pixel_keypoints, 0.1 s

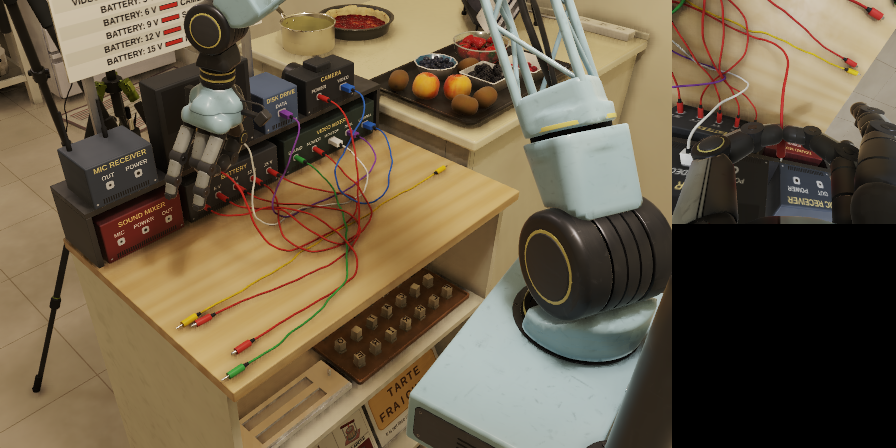R -218 -97 1218, -10 81 58, -46 48 -75, 0, tips 0 -13 158, 30 95 176, 0 7 160, -30 95 176. Camera 832, 0 -81 -59

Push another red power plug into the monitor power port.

R386326517390409516382415518t500508495i500500500m500486492r500500499
